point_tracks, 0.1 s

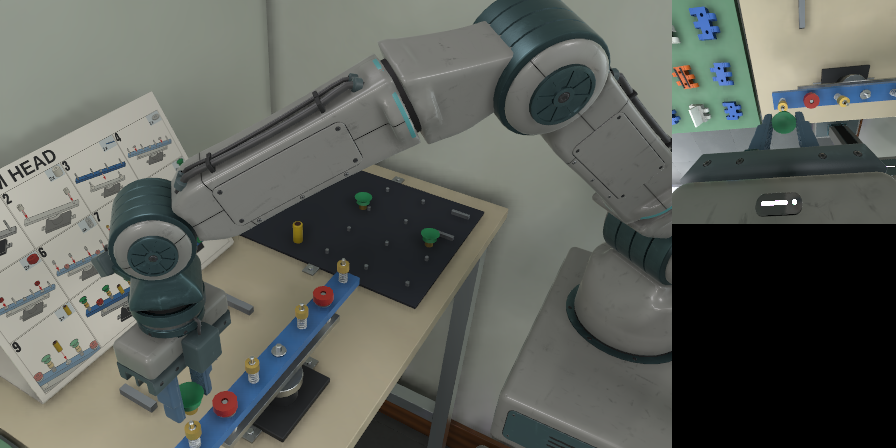R -158 183 684, 0 80 60, 52 -51 69, 32. Base. Camera 738, 2 -80 -60
0: (170.5, 314.3, 0.612)
1: (170.4, 412.1, 0.666)
2: (203.2, 378.5, 0.701)
base: (0.000, 0.000, 0.000)

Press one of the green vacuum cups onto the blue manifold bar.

0: (171.3, 324.8, 0.619)
1: (180.9, 410.3, 0.683)
2: (193.5, 397.3, 0.697)
